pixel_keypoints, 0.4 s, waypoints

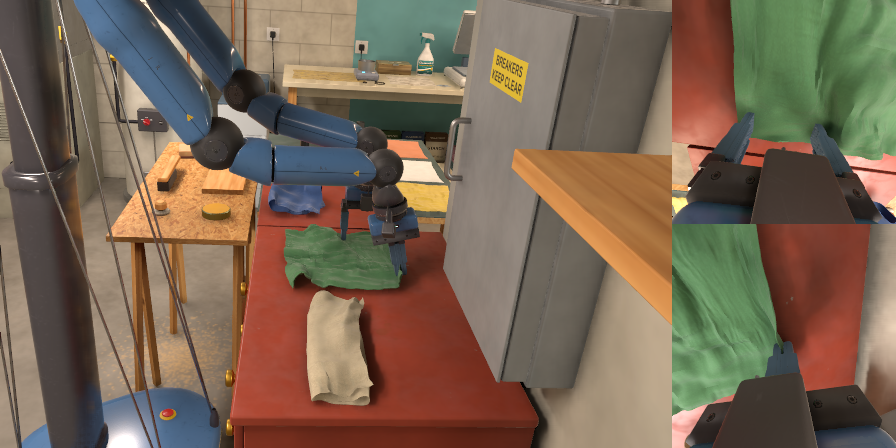R 134 91 1269, 18 89 41, 98 -19 -3, 2. L 65 25 1446, -6 92 40, -100 -4 -7, 82. Base. Camera 1530, 6 -91 -40

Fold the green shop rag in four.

R555488498559566498567564498 L529446502504515502546517502 B500500500
